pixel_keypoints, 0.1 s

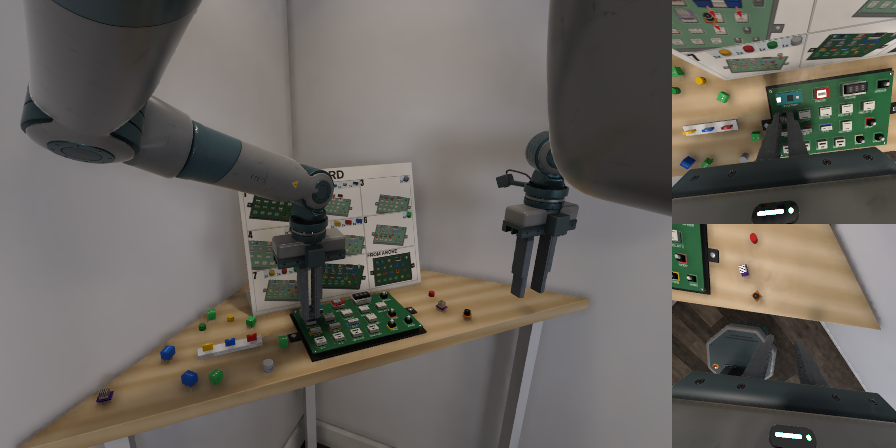R 372 123 723, 1 95 32, 93 -12 33, 40. L -52 175 748, -1 93 38, 93 -12 34, 11. Base. Camera 449, 0 -95 -32

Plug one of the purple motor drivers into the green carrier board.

R700506501678597501701589501 L473549502483625502464632497 B500500500
